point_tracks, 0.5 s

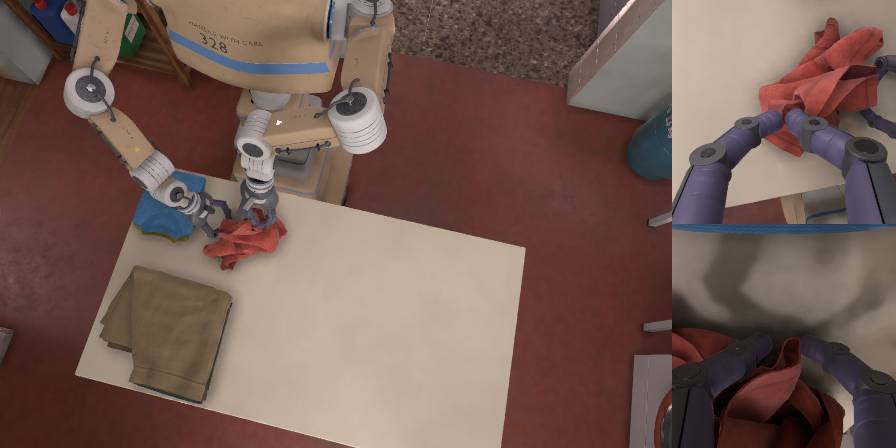R -314 -1 1295, 38 34 86, 24 -93 27, 18, tips 0 -17 146, 0 18 146. L -193 -4 1136, -15 58 80, -92 -39 11, 0, tips 0 9 146, 0 -8 147. Base. Camera 1263, 0 -27 -96
0: (197.9, 207.1, 1.192)
1: (222.7, 229.1, 1.290)
2: (226.7, 216.6, 1.300)
3: (0.000, -0.017, 0.146)
4: (0.000, 0.018, 0.146)
10: (258.5, 190.5, 1.040)
11: (253.9, 219.7, 1.137)
12: (261.1, 222.8, 1.135)
13: (0.000, 0.009, 0.146)
14: (0.000, -0.008, 0.147)
base: (0.000, 0.000, 0.000)

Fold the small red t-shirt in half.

0: (198.0, 207.2, 1.193)
1: (223.8, 226.1, 1.293)
2: (225.9, 219.5, 1.298)
3: (0.000, -0.006, 0.146)
4: (0.000, 0.009, 0.147)
10: (258.4, 190.6, 1.040)
11: (253.8, 219.7, 1.137)
12: (261.0, 222.8, 1.135)
13: (0.000, -0.008, 0.138)
14: (0.000, 0.016, 0.135)
